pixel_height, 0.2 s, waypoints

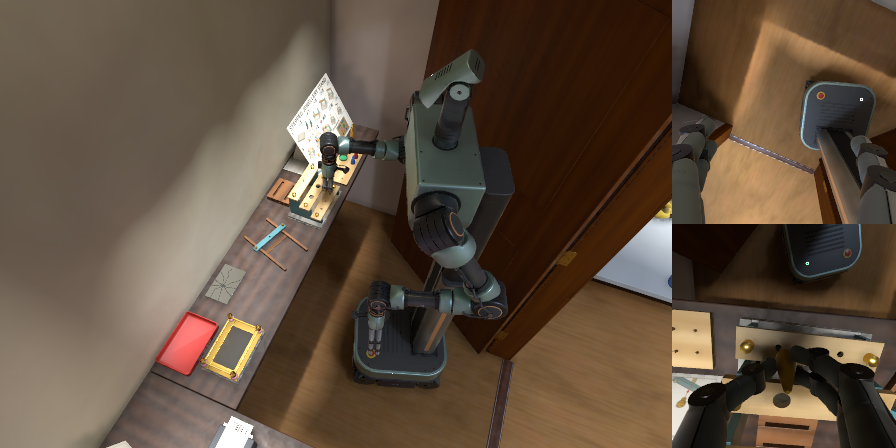R -11 1392 1204, 2 100 -3, -24 -2 -97, 11, tips 0 -15 145, 12 13 146, -12 13 146. L 145 1440 583, -1 100 -9, 4 9 99, 126, tips 0 75 145, 12 -74 147, -12 -74 147. Base. Camera 1513, 1 81 59, 100 -1 0

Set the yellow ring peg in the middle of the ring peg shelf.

R325191117500509502489t500507497i500494498m500495498 L372331073500500500500 B500500500
